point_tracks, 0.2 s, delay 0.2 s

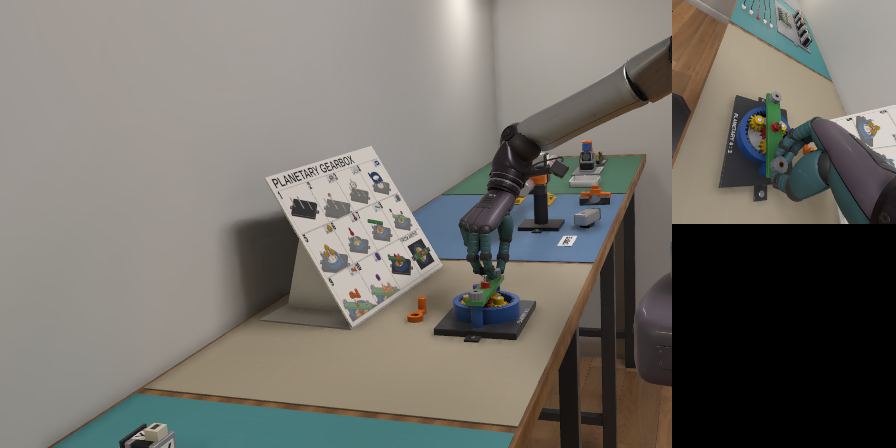R 277 79 1485, 9 98 20, -76 20 -62, 17, tips 15 29 124, 24 61 125, 6 61 125, -10 41 58, -21 40 52. Camera 467, -8 -98 -20
0: (488.8, 201.2, 1.460)
1: (499.1, 265.5, 1.496)
2: (485.6, 270.4, 1.473)
3: (0.015, 0.029, 0.124)
4: (0.024, 0.061, 0.125)
5: (0.006, 0.061, 0.125)
6: (-0.010, 0.041, 0.058)
7: (-0.021, 0.040, 0.052)

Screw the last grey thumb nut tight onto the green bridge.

0: (489.5, 200.9, 1.461)
1: (498.7, 267.9, 1.480)
2: (486.3, 267.6, 1.489)
3: (0.017, 0.040, 0.121)
4: (0.022, 0.056, 0.123)
5: (0.006, 0.056, 0.123)
6: (-0.010, 0.041, 0.057)
7: (-0.021, 0.041, 0.051)
